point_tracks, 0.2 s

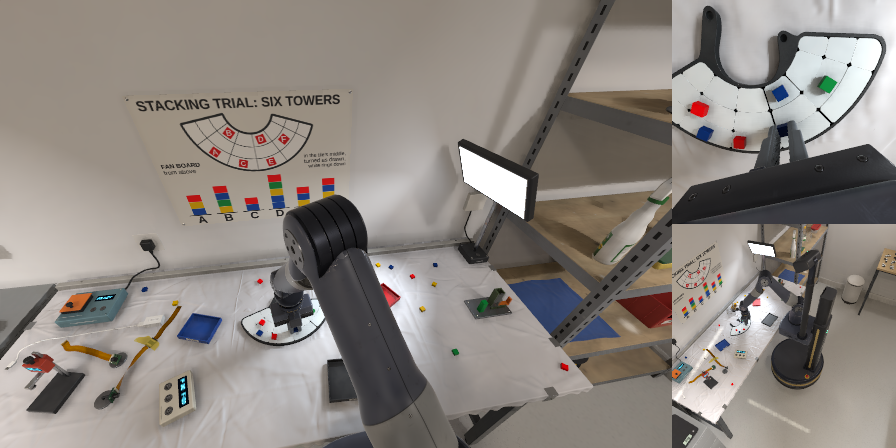R -124 317 791, -1 78 62, 94 -21 28, 14. Base. Head -8 38. Camera 758, 0 -79 -62
0: (290.3, 303.7, 0.717)
1: (288.8, 328.8, 0.786)
2: (299.7, 325.2, 0.796)
base: (0.000, 0.000, 0.000)
head: (-0.138, 0.662)

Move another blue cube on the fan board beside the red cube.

0: (289.7, 301.6, 0.710)
1: (290.6, 326.4, 0.782)
2: (297.0, 324.2, 0.787)
